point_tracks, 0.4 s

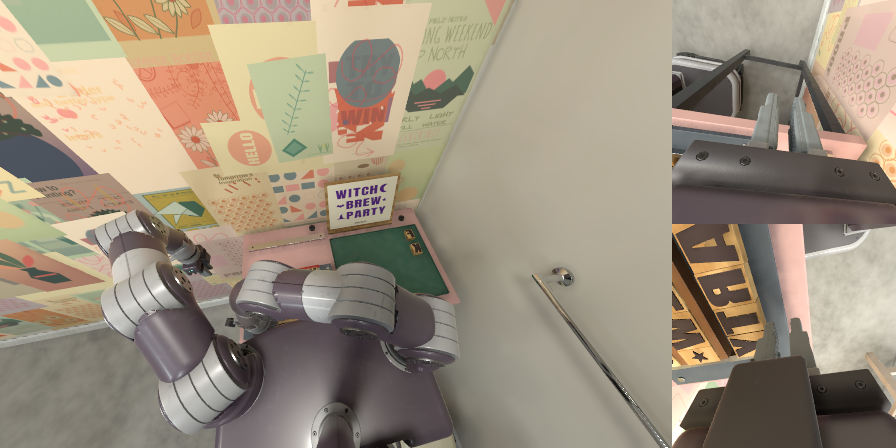R -230 371 782, 1 58 81, 20 79 -57, 17. L -504 183 879, 0 58 82, -21 -80 57, 17. Base. Head -12 54. Camera 907, 0 -58 -81
0: (259.6, 321.6, 0.685)
1: (269.0, 323.8, 0.793)
2: (269.4, 335.0, 0.772)
10: (190.4, 255.6, 0.781)
11: (207.0, 265.4, 0.889)
12: (205.9, 274.1, 0.868)
base: (0.000, 0.000, 0.000)
head: (-0.202, 0.950)

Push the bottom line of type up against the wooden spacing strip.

0: (261.7, 320.6, 0.708)
1: (270.5, 322.9, 0.816)
2: (270.9, 333.8, 0.794)
10: (190.4, 255.6, 0.781)
11: (207.0, 265.4, 0.889)
12: (205.9, 274.0, 0.868)
